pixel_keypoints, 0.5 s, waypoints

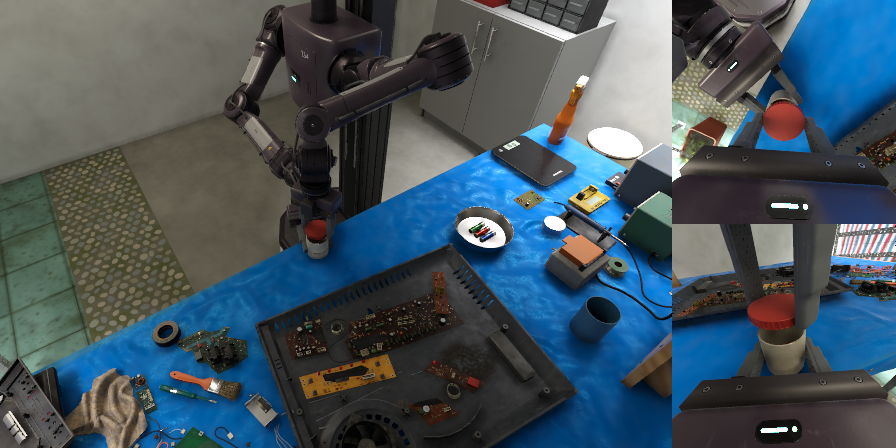R -47 54 1052, 26 87 -42, -96 20 -19, 53. L -45 8 1003, 0 69 73, 88 34 -32, 60. Camera 1569, 0 -69 -73

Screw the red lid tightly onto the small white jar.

R470470500492526499469534501 L478458516492519516468504513
